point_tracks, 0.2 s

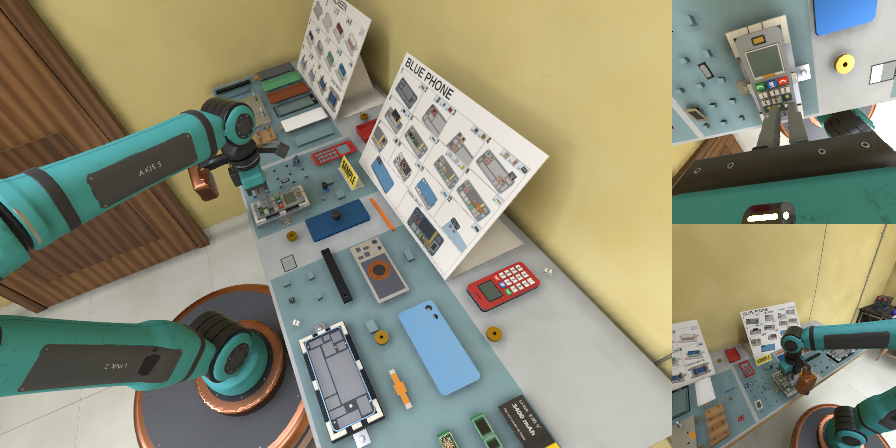R -177 -60 833, 15 62 77, 35 69 -63, 12. Camera 646, -15 -61 -77
0: (245.8, 161.3, 0.741)
1: (261.7, 194.3, 0.843)
2: (264.5, 202.7, 0.823)

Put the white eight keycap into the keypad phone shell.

0: (247.7, 165.9, 0.763)
1: (262.8, 197.7, 0.865)
2: (265.5, 205.2, 0.847)
